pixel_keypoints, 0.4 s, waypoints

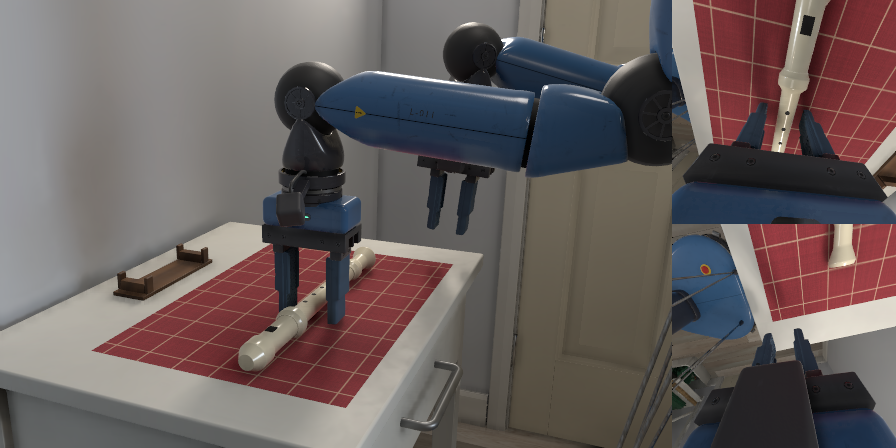R 153 -4 930, -9 95 31, -92 -20 33, 29. L -26 89 749, -1 96 27, -93 -11 36, 46. Base. Camera 307, 1 -96 -27

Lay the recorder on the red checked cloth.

L475462500467617489483622511 B500500500
